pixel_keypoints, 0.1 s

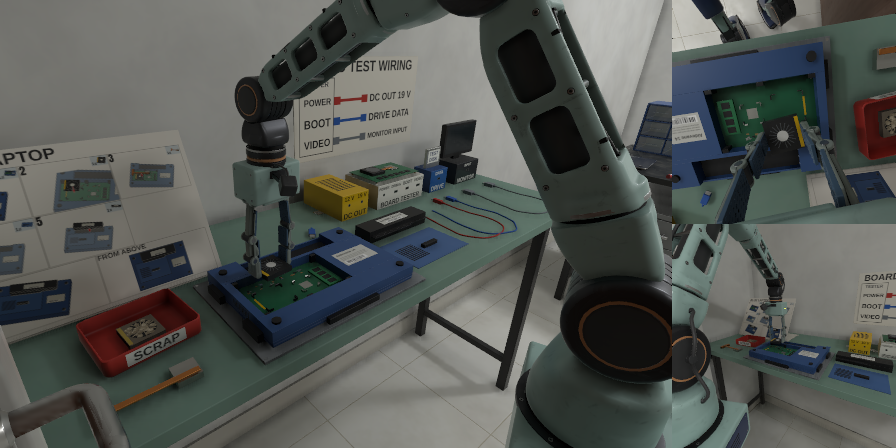R -119 63 740, -4 91 42, -68 29 -67, 55. Base. Camera 440, 3 -91 -42

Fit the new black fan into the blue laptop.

R434474468452560463421577475
